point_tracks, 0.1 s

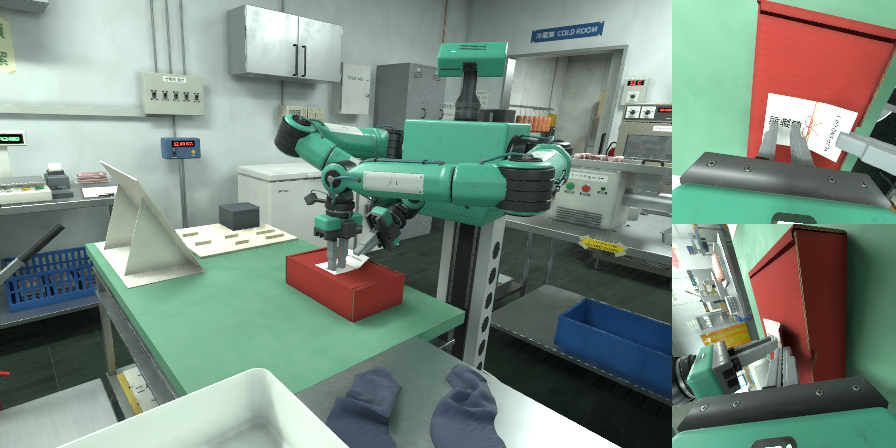R 59 72 1008, -67 62 -41, 36 76 54, 0. L 2 95 952, -4 96 26, 77 -14 63, 19. Base. Camera 427, 4 -96 -26
0: (387.9, 222.2, 1.057)
1: (357.0, 248.6, 1.003)
2: (359.6, 254.4, 1.014)
10: (338.3, 213.9, 0.921)
11: (342.1, 261.2, 0.964)
12: (329.7, 264.5, 0.940)
base: (0.000, 0.000, 0.000)

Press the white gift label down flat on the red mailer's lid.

0: (388.0, 222.1, 1.057)
1: (357.1, 248.5, 1.003)
2: (359.8, 254.3, 1.014)
10: (338.7, 215.4, 0.922)
11: (342.5, 262.6, 0.965)
12: (330.0, 265.8, 0.941)
